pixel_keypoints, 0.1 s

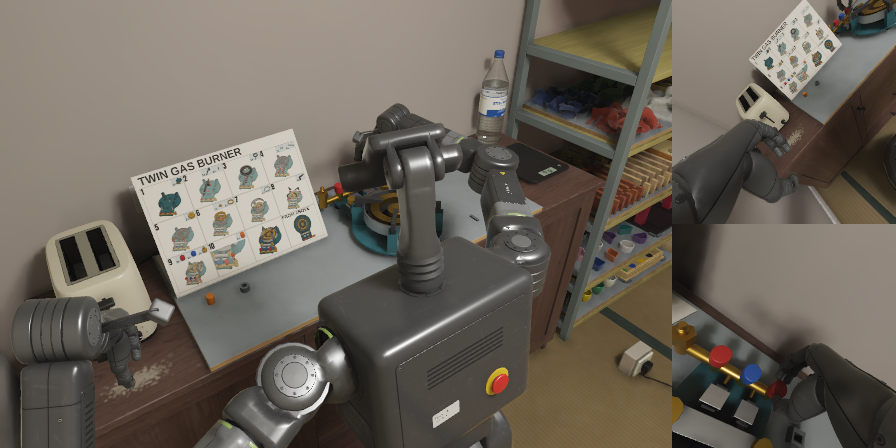R 93 -156 1494, 5 81 58, -52 -48 71, 23, tips 15 27 125, 24 65 125, 6 66 126, -10 41 59, -22 41 53. L -304 211 742, 5 81 58, 29 55 -78, 34, tips 15 -23 124, 23 -71 126, 6 -71 126, -10 -40 66, -22 -39 60. Base. Camera 847, -5 -81 -59

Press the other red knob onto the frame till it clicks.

R530360496535421494525411499t500497500i500503500m500503500r500499501l501499501 L268625500t500501500r500500500l500500500 B500500500
